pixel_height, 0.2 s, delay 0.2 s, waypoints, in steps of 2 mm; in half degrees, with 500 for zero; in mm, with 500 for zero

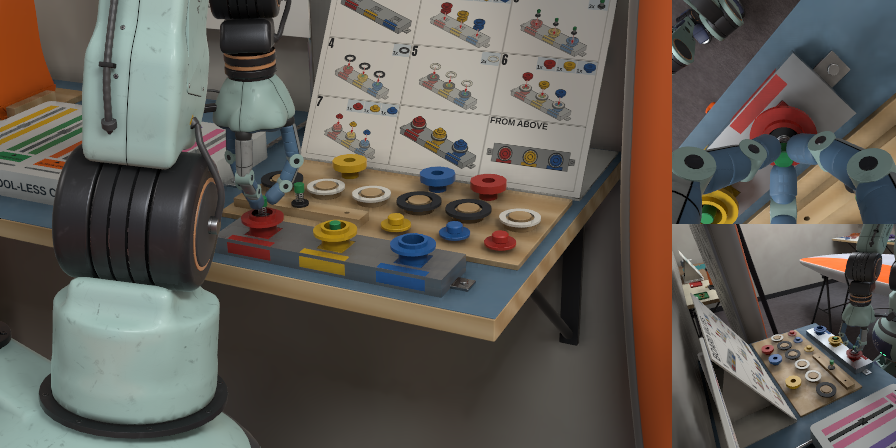R -114 510 1245, 0 100 0, 27 0 96, 8, tips 0 -11 146, 10 5 146, -12 7 146. Camera 1431, -2 41 91, 100 4 0

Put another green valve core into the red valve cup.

R259201456500500500492t500507497i490494494m509495495
